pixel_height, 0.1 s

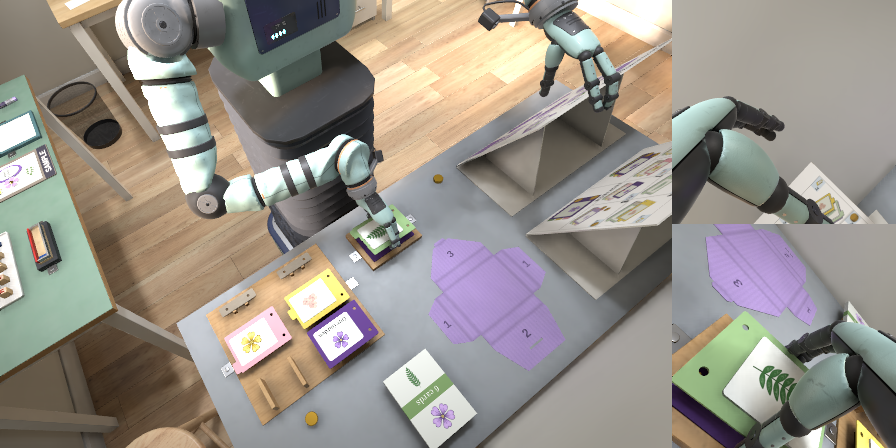R 39 777 427, 2 100 -4, 56 -5 -83, 81, tips 13 -11 103, 18 89 104, 3 85 105. L 315 429 449, 19 90 -39, -40 43 81, 81, tips 13 10 103, 18 -89 104, 3 -89 105. Base. Camera 819, -8 86 50, 100 9 0

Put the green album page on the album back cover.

R382230037500500500490t500506502i500498501m500499500 L570096390500500500500 B500500500
